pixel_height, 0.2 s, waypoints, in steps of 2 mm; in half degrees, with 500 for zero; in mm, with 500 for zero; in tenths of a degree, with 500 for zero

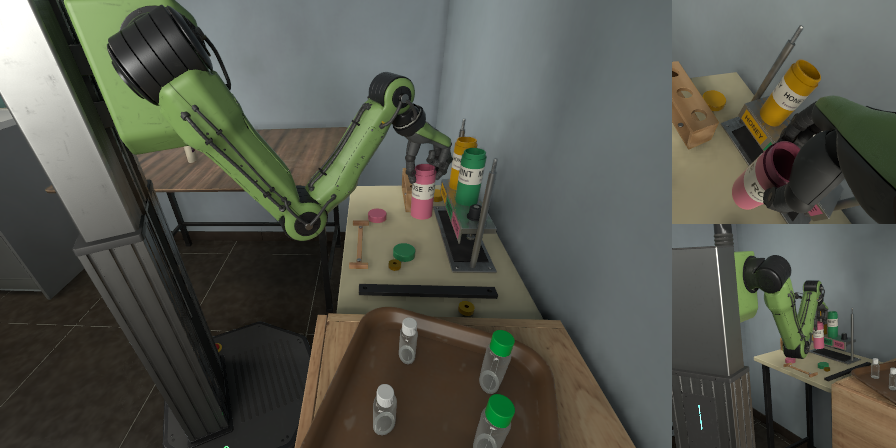R 185 336 705, -1 100 1, 93 0 37, 44, tips 15 16 124, 24 76 126, 6 75 125, -10 42 56. Base. Camera 1292, -3 55 84, 100 6 0

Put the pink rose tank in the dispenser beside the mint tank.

R436166493500517500485t501517497i499490499m500492498r500500500 B500500500
